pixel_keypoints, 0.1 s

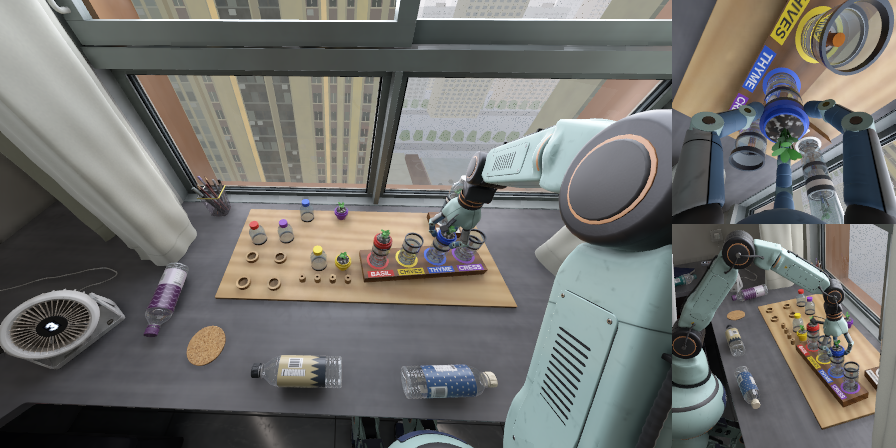R 342 36 689, 2 61 79, -18 -78 60, 51, tips 0 -33 146, 30 16 147, -29 17 146. Base. Camera 691, 0 -67 -74

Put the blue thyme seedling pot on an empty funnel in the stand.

R626478500614527507605505494t500504499i494496498m506497499 B500500500
